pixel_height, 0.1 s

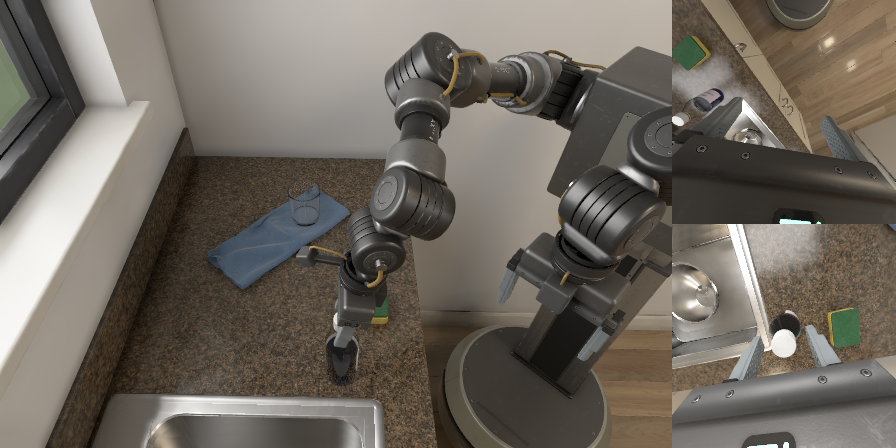R 13 671 426, -21 98 1, 2 0 100, 59. L 285 542 348, 0 100 0, 69 0 -72, 110. Camera 850, 0 72 70, 100 -1 0

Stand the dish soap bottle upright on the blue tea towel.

R340322177500500500499 L543320308
